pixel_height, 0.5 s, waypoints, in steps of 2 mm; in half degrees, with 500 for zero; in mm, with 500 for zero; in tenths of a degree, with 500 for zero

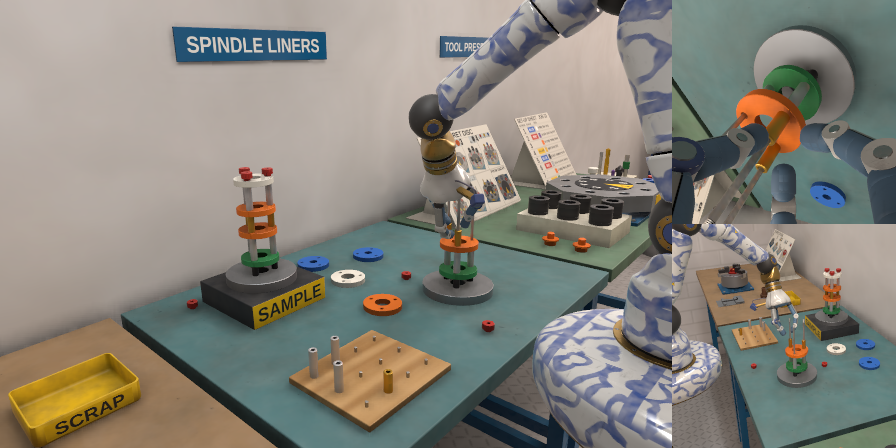R 222 300 950, 26 88 40, -96 24 12, 26, tips 0 -21 147, 18 11 147, -18 10 147. Base. Camera 1289, -1 29 96, 100 4 0

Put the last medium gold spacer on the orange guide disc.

R421277476470486513501t500500500i500500500m500500500 B500500500
